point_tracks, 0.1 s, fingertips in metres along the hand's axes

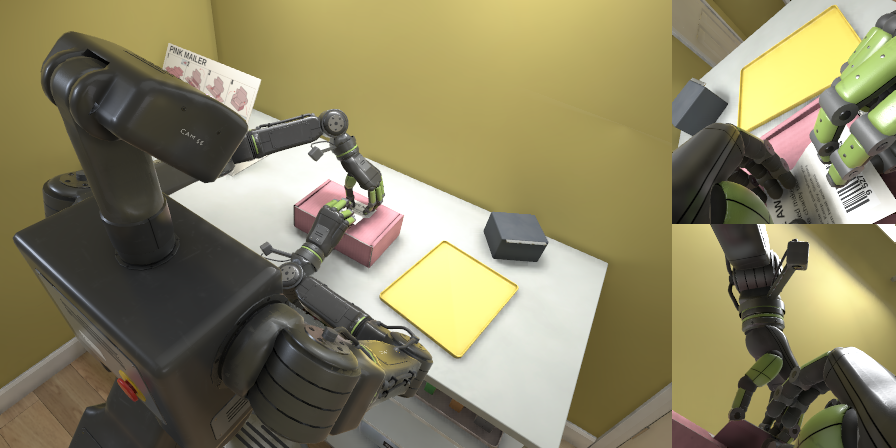R 19 -27 986, 53 -28 80, 24 -86 -45, 16, tips 15 31 125, 24 61 125, 6 61 125, -10 40 66, -21 39 60. L 62 -46 1039, -6 74 67, -85 -38 36, 25, tips 15 -27 124, 21 -67 125, 4 -67 125, -12 -68 122, -28 -70 109. Base. Camera 1565, 7 -74 -67
0: (315.0, 225.8, 0.889)
1: (341.0, 218.4, 0.994)
2: (344.5, 205.7, 0.978)
3 thumb: (0.015, 0.031, 0.125)
4 index: (0.024, 0.061, 0.125)
5 middle: (0.006, 0.061, 0.125)
6 ring: (-0.010, 0.040, 0.066)
7 little: (-0.021, 0.039, 0.060)
10: (363.6, 166.3, 0.959)
11: (351.3, 202.0, 1.047)
12: (366.5, 208.4, 1.031)
13 thumb: (0.015, -0.027, 0.124)
14 index: (0.021, -0.067, 0.125)
15 middle: (0.004, -0.067, 0.125)
16 ring: (-0.012, -0.068, 0.122)
17 little: (-0.028, -0.070, 0.109)
base: (0.000, 0.000, 0.000)

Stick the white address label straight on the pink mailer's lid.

0: (314.2, 226.5, 0.887)
1: (340.3, 219.1, 0.992)
2: (343.8, 206.3, 0.976)
3 thumb: (0.015, 0.031, 0.124)
6 ring: (-0.010, 0.040, 0.065)
10: (363.3, 167.9, 0.962)
11: (350.4, 203.1, 1.050)
12: (366.2, 209.9, 1.034)
13 thumb: (0.015, -0.026, 0.125)
15 middle: (0.005, -0.069, 0.126)
